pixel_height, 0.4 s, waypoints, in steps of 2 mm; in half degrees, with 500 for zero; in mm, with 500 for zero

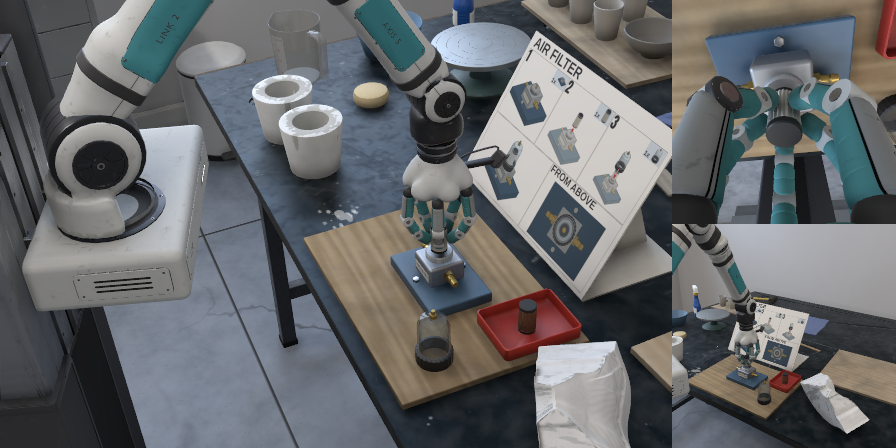R 89 909 1185, 0 100 0, -66 0 -75, 25, tips 0 -20 146, 19 -7 146, 12 16 146, -12 17 147, -19 -6 146. Camera 1825, -5 59 80, 100 8 0

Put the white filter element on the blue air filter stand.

R438231459500472500508t500496500i503499500m502503500r497503500l497499500
